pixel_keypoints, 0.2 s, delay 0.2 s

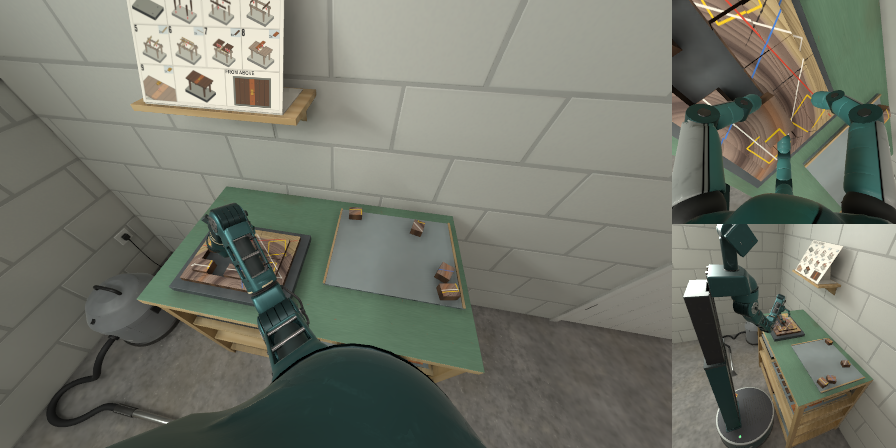R -289 72 736, 10 25 96, 94 -34 -1, 66, tips 0 -39 152, 39 22 153, -34 20 152. Base. Camera 733, 0 -66 -75

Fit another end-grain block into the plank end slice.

R390527508401541506421529508t500507499i500500500m509495498 B500500500
